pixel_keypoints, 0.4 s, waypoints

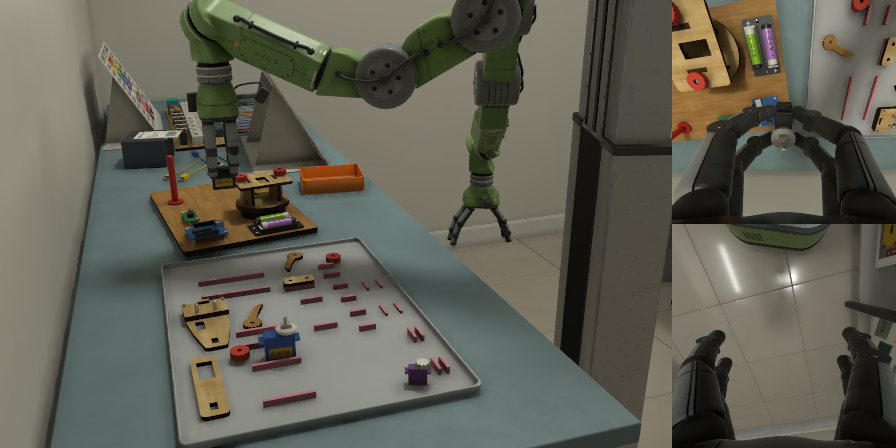R 386 35 1858, 3 93 36, -100 5 -5, 126, tips 18 -74 147, 18 74 147, -18 74 147, -18 -74 147. L -200 -100 1218, 3 93 36, 23 35 -91, 15, tips 18 15 146, 18 -16 146, -18 -16 146, -18 15 147. Base. Camera 1314, -3 -93 -36

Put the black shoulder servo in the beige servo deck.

R643455500668515500614520500t500500500i500500500m500500500r500500500 L397304544401403549405399537t500491496i500515494m500518493r500482492 B500500500
